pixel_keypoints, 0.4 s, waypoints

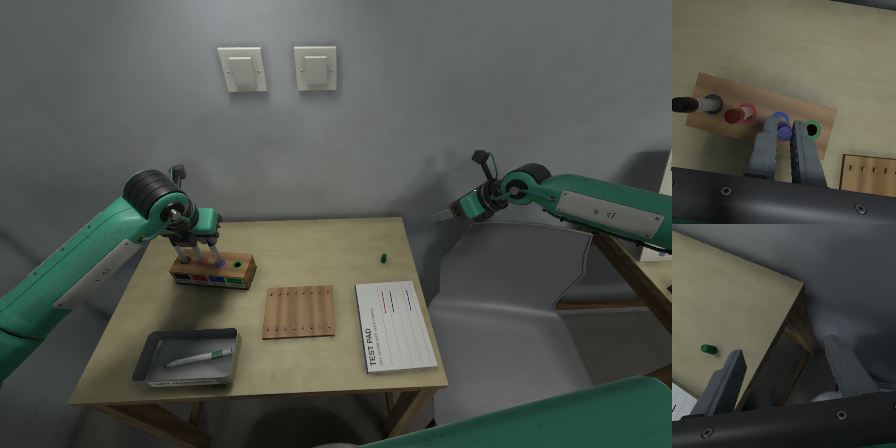R 279 -30 767, -47 24 85, 76 -38 53, 70. L -292 33 678, 0 36 93, 100 0 0, 13. Base. Head -11 46. Camera 1417, 0 -69 -72

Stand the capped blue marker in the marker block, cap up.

R648460500 L348494509383523508363523508 B500500500
